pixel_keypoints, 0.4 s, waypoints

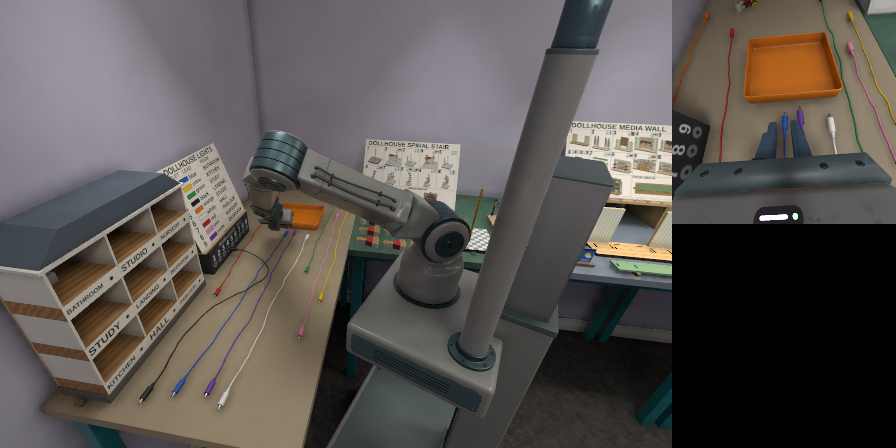R -195 4 1147, 8 30 95, 99 7 -11, 19. Base. Camera 1426, 2 -87 -49

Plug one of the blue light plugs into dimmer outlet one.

R440492534444507531453508531 B500500500
